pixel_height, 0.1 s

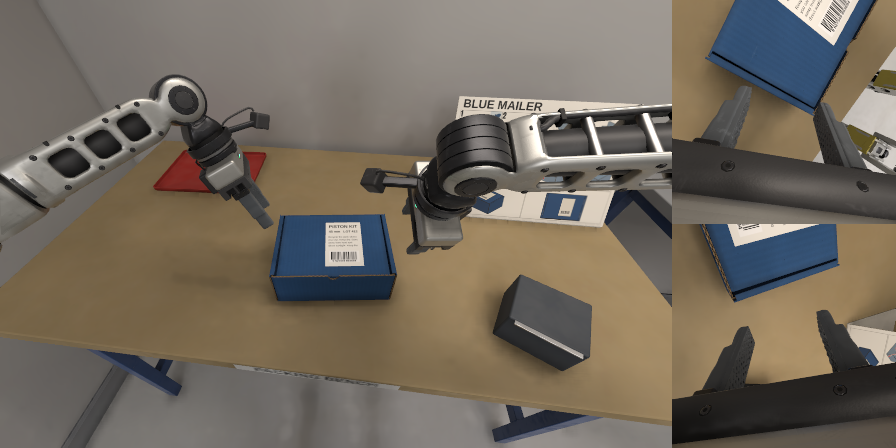R 127 332 310, -1 91 41, -2 -41 91, 60. L -133 342 364, 40 91 -8, 30 -21 -93, 60. Base. Head 0 46. Camera 528, 0 72 70, 100 0 0

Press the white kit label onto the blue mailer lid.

done
